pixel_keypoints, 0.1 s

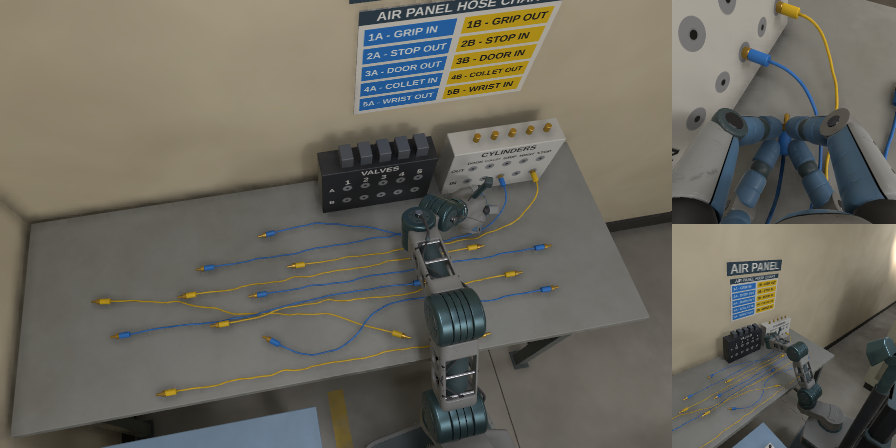R 383 -41 1342, 60 -6 80, 0 100 7, 15, tips 0 -16 157, 15 0 157, 0 18 158, -18 0 159. Base. Camera 1226, 1 -45 -89

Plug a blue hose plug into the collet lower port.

R636482486647466493648476493t500501500i500500500m500484492r518500491 B500500500
